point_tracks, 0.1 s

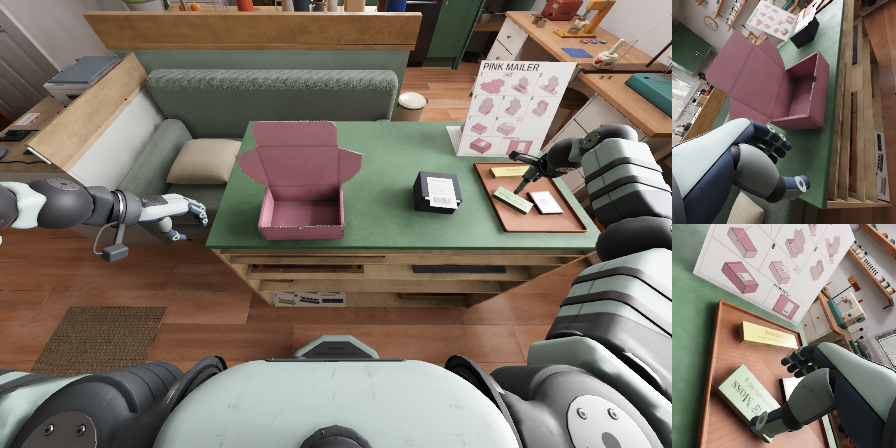R 569 -124 683, 0 54 84, 69 -61 39, 71, tips 12 -2 104, 18 81 105, 3 81 105, -10 82 102. L -321 11 500, 1 54 84, -64 65 -41, 36, tips 13 -15 104, 17 -64 105, 3 -64 105, -11 -64 102. Base. Head 0 57. Camera 1441, 0 -54 -84
0: (554.0, 150.5, 0.582)
1: (515.9, 190.6, 0.666)
2: (526.9, 174.5, 0.701)
3: (0.012, -0.002, 0.104)
4: (0.018, 0.081, 0.105)
5: (0.003, 0.081, 0.105)
6: (-0.010, 0.082, 0.102)
10: (153.9, 192.6, 0.399)
11: (179.2, 236.3, 0.488)
12: (202.1, 219.6, 0.511)
13: (0.013, -0.015, 0.104)
14: (0.017, -0.064, 0.105)
15: (0.003, -0.064, 0.105)
16: (-0.011, -0.064, 0.102)
base: (0.000, 0.000, 0.000)
head: (-0.002, 0.999)

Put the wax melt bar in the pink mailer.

0: (554.4, 151.0, 0.583)
1: (516.2, 191.0, 0.666)
2: (527.2, 174.9, 0.702)
5: (0.003, 0.082, 0.105)
10: (154.9, 192.4, 0.397)
11: (180.0, 236.0, 0.487)
12: (202.8, 219.3, 0.510)
15: (0.004, -0.064, 0.105)
16: (-0.011, -0.064, 0.103)
base: (0.000, 0.001, 0.000)
